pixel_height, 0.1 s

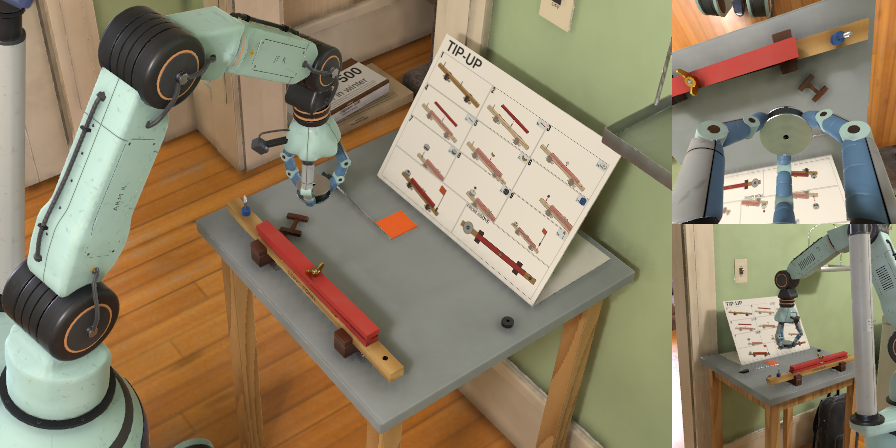R -34 1136 1309, 1 100 -1, 16 0 99, 44, tips 0 -29 146, 27 16 146, -26 15 147. Base. Camera 1274, 0 68 73, 100 0 0

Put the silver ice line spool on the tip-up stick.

R283181138500500501485t500503499i496497499m504497499
